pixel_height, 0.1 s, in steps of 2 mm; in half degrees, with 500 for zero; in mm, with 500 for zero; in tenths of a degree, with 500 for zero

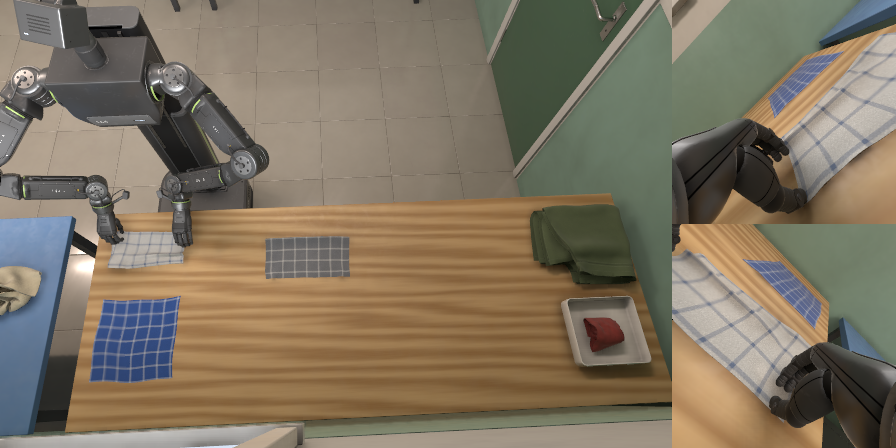R -764 1426 548, 0 100 0, 4 0 -100, 14, tips 14 30 102, 17 55 104, 4 57 104, -11 54 102, -23 56 92. L -537 1418 535, -1 97 -24, 0 24 97, 43, tips 13 -12 104, 17 -67 105, 3 -68 105, -10 -68 102, -23 -70 92. Base. Camera 2217, 0 92 38, 100 0 0

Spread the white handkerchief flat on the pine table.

R121233393502500500486t501509497i500493498m500497499r500498500l500498500 L183237397499500500507t502507500i500500500m500499500r500500500l500500500 B500500500
